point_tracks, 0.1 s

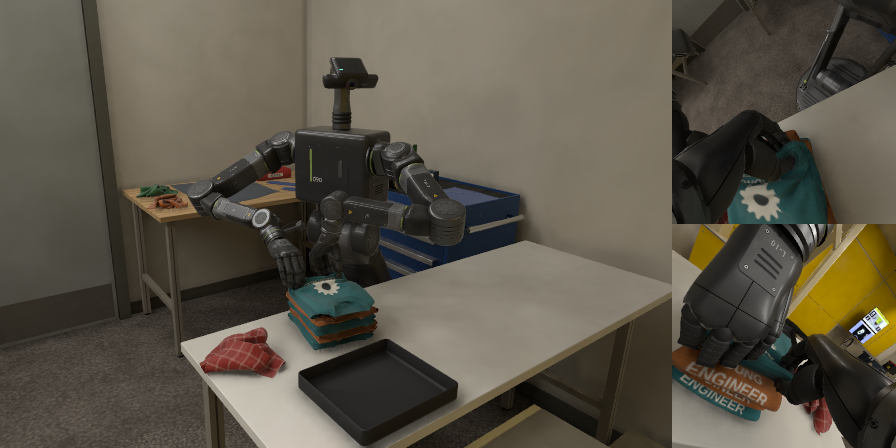R -109 168 1414, 20 98 -9, 46 -17 -87, 8, tips 15 38 123, 21 61 125, 4 61 125, -13 60 122, -27 62 110. L -3 153 1475, 29 96 -2, 66 -21 -72, 12, tips 15 -34 124, 21 -61 126, 4 -61 126, -13 -61 122, -27 -62 109. Base. Camera 1482, 2 -96 -29
0: (288.1, 240.8, 1.425)
1: (294.2, 282.9, 1.427)
2: (298.1, 282.2, 1.402)
3: (0.015, 0.038, 0.123)
4: (0.021, 0.061, 0.125)
5: (0.004, 0.061, 0.125)
6: (-0.013, 0.060, 0.122)
7: (-0.027, 0.062, 0.110)
10: (322.4, 236.1, 1.477)
11: (337.7, 274.5, 1.463)
12: (330.5, 276.0, 1.487)
13: (0.015, -0.034, 0.124)
14: (0.021, -0.061, 0.126)
15: (0.004, -0.061, 0.126)
16: (-0.013, -0.061, 0.122)
17: (-0.027, -0.062, 0.109)
base: (0.000, 0.000, 0.000)

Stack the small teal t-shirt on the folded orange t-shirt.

0: (288.6, 240.6, 1.422)
1: (292.5, 282.6, 1.436)
2: (298.5, 282.5, 1.399)
3: (0.015, 0.026, 0.124)
4: (0.021, 0.066, 0.125)
5: (0.003, 0.066, 0.125)
6: (-0.013, 0.066, 0.122)
7: (-0.027, 0.068, 0.110)
10: (323.0, 235.5, 1.475)
11: (338.3, 274.4, 1.461)
12: (328.2, 275.7, 1.493)
13: (0.013, -0.025, 0.124)
14: (0.021, -0.067, 0.125)
15: (0.004, -0.067, 0.125)
16: (-0.013, -0.066, 0.122)
17: (-0.027, -0.068, 0.109)
